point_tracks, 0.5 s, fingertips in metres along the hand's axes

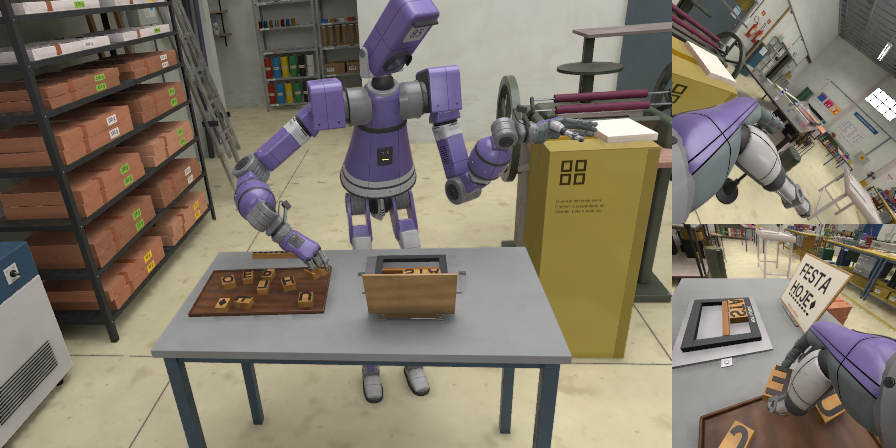R -49 120 1515, 37 66 65, 73 23 -65, 28, tips 15 17 124, 15 75 126, 7 44 65, -10 41 58. L 703 -257 1449, 78 32 -53, -62 43 -65, 96, tips 15 12 123, 21 -106 124, 4 -106 125, -13 -107 122. Base. Camera 820, -9 -90 -42
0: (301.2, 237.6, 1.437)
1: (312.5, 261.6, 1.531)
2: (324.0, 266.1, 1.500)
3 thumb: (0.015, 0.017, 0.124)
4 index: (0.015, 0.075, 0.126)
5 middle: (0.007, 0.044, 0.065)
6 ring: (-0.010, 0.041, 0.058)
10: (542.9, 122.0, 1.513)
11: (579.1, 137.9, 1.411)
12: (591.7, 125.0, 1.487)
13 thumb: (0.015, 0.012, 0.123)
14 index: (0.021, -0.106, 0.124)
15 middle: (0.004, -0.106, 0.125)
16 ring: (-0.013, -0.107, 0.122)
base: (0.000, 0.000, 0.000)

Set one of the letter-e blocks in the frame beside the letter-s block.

0: (336.3, 227.2, 1.455)
1: (354.1, 254.2, 1.528)
2: (358.3, 259.1, 1.499)
3 thumb: (0.016, 0.030, 0.122)
4 index: (0.017, 0.062, 0.123)
5 middle: (0.007, 0.045, 0.063)
6 ring: (-0.010, 0.043, 0.056)
